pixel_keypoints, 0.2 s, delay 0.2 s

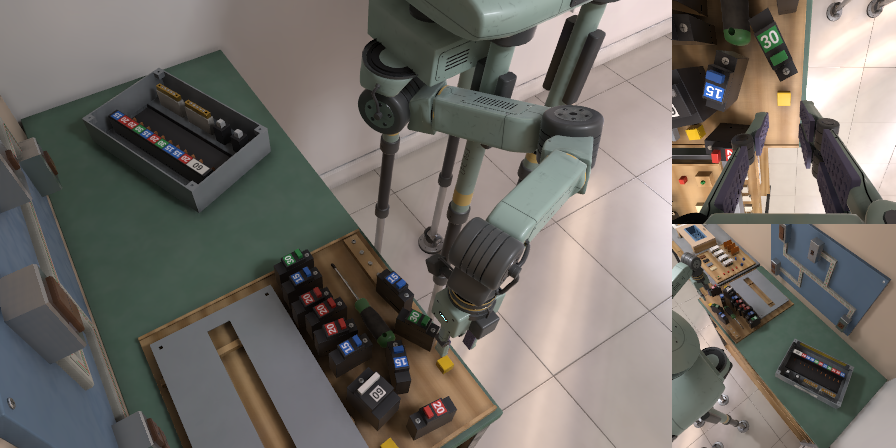R 186 183 866, 2 60 80, 86 -42 30, 33. Base. Camera 923, -1 -60 -80

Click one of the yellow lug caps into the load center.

R623639547
